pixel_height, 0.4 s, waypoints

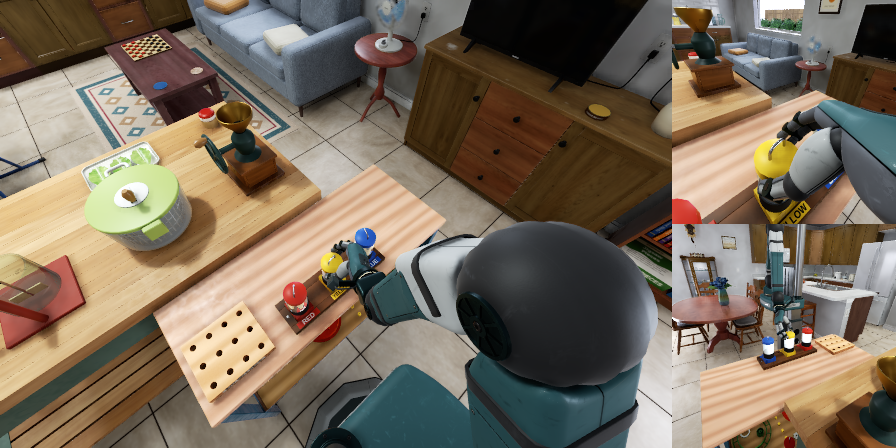R -7 669 313, -59 78 20, 30 -2 95, 56, tips 15 11 124, 24 83 126, 6 82 125. Base. Head 50 57. Camera 805, 0 84 54, 100 0 0

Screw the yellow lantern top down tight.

R332262136498495493505t501497500i500502500m500502500 B500500500
